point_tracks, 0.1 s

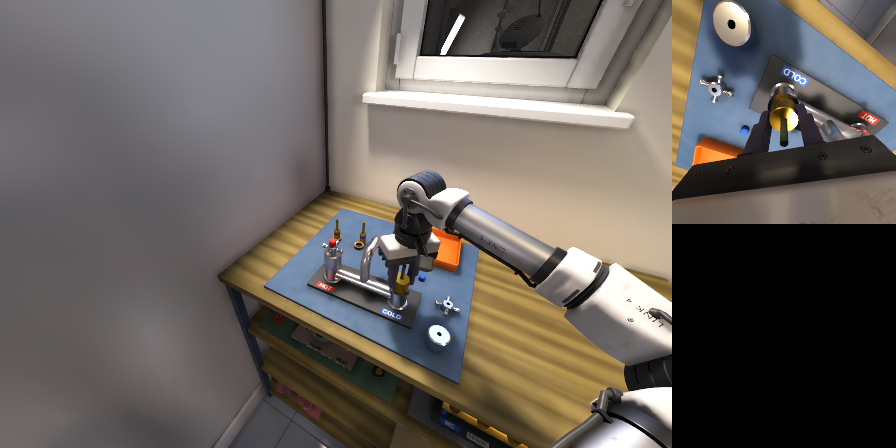R 147 127 571, -1 82 58, -97 13 -20, 35. Base. Camera 527, 0 -82 -58
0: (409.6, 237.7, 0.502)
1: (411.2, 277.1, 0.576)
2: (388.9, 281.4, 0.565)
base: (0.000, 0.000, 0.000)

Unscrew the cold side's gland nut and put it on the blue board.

0: (409.7, 238.2, 0.500)
1: (406.5, 274.9, 0.582)
2: (394.7, 285.2, 0.557)
